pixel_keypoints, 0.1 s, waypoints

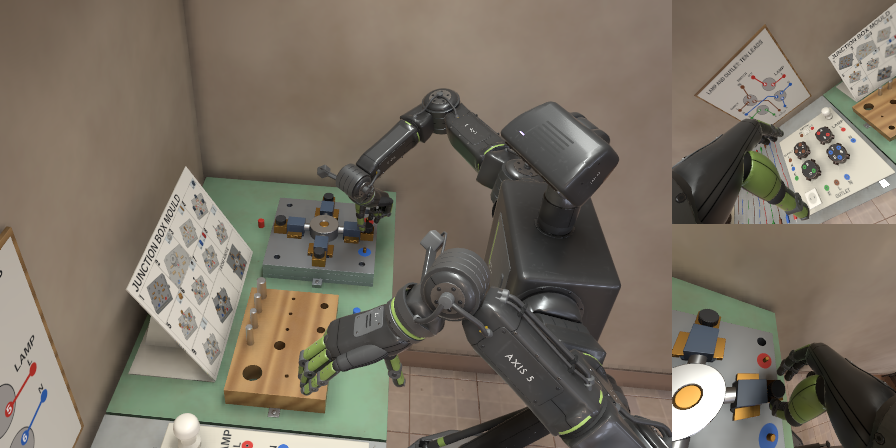R 84 -5 1712, -3 78 63, 59 -49 64, 34, tips 15 22 124, 24 72 125, 6 72 126, -10 40 66, -21 39 60. L 24 199 867, -3 77 63, 100 8 -5, 96, tips 15 12 123, 21 -106 124, 4 -106 125, -13 -107 122, -28 -104 102. Base. Camera 1173, 3 -77 -63

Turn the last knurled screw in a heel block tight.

R534440500527505497535485503t500500500i500500500m500500500r500500500l501500500 L522629501561728501474717501 B500500500
